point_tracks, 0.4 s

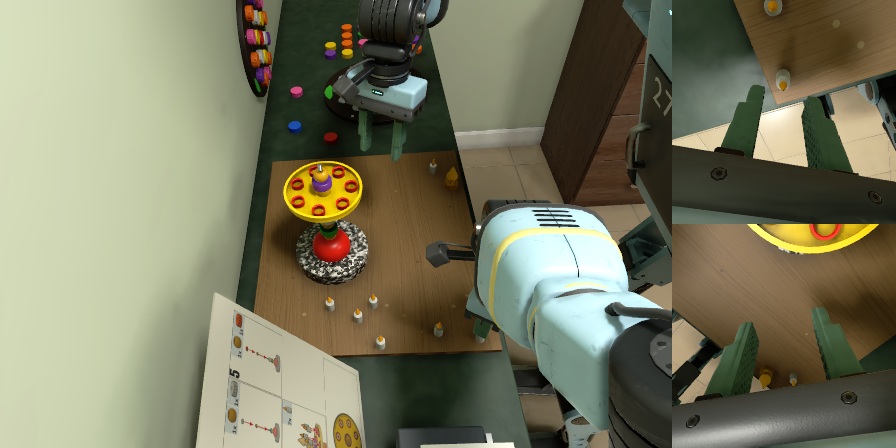R 72 -124 764, 0 73 68, -85 -36 39, 44. L 221 138 694, 8 63 77, 52 -69 51, 32. Base. Camera 1535, -8 -64 -77
0: (385.1, 75.9, 0.681)
1: (398.0, 152.1, 0.751)
2: (362.5, 140.2, 0.776)
10: (501.4, 272.1, 0.602)
11: (492.4, 303.7, 0.707)
12: (479.5, 331.7, 0.681)
base: (0.000, 0.000, 0.000)

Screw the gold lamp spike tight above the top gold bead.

0: (430.4, 84.8, 0.742)
1: (443.1, 149.4, 0.820)
2: (406.2, 144.3, 0.837)
10: (501.6, 272.1, 0.601)
11: (492.6, 303.8, 0.707)
12: (479.6, 331.8, 0.680)
